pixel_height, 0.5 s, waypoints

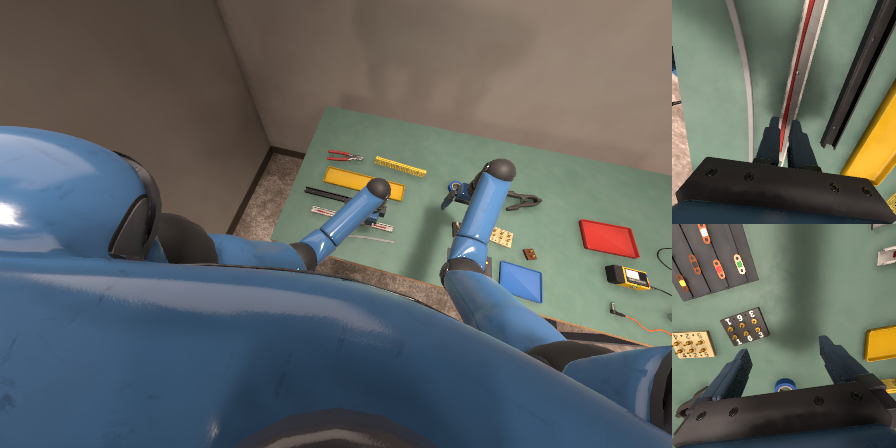R 450 737 375, 0 100 0, -95 0 30, 94. L 131 813 365, 1 100 0, 26 0 97, 16. Camera 867, 0 92 39, 100 0 0

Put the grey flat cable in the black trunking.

R457208130 L358229077500483500516
